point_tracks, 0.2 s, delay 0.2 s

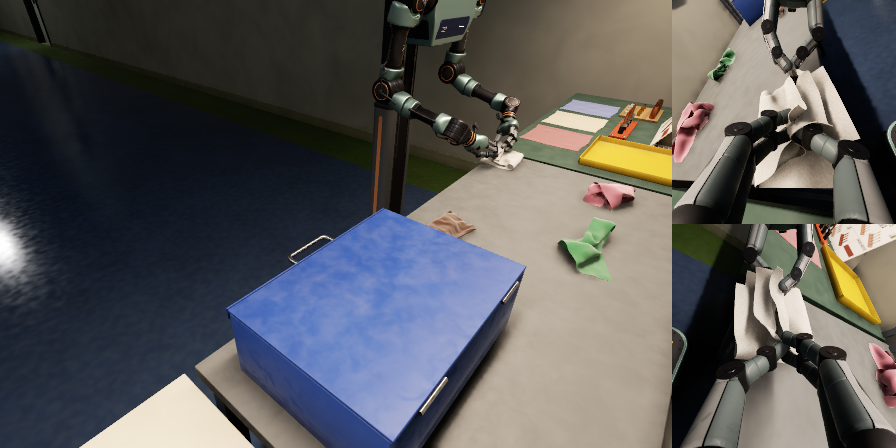R 611 -272 1539, 78 27 56, 61 -21 -76, 0, tips 0 -5 145, 12 4 148, -12 3 147. L 688 -312 1604, -30 83 -47, -62 21 76, 0, tips 0 15 142, 12 3 144, -12 5 144. Base. Camera 1458, 0 -84 -54
0: (473.3, 141.7, 1.472)
1: (489.0, 154.3, 1.546)
2: (493.7, 152.5, 1.531)
3: (0.000, -0.005, 0.145)
4: (0.012, 0.004, 0.148)
5: (-0.012, 0.003, 0.147)
10: (506.6, 125.3, 1.661)
11: (501.6, 147.2, 1.612)
12: (506.3, 145.5, 1.597)
13: (0.000, 0.015, 0.142)
14: (0.012, 0.003, 0.144)
15: (-0.012, 0.005, 0.144)
base: (0.000, 0.000, 0.000)

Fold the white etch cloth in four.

0: (471.7, 142.5, 1.478)
1: (487.4, 155.1, 1.553)
2: (492.1, 153.4, 1.538)
3: (0.000, 0.010, 0.138)
4: (0.012, -0.011, 0.141)
5: (-0.012, -0.008, 0.140)
10: (504.4, 125.8, 1.670)
11: (499.4, 147.6, 1.621)
12: (504.0, 145.8, 1.606)
13: (0.000, -0.007, 0.131)
14: (0.012, 0.022, 0.133)
15: (-0.012, 0.021, 0.133)
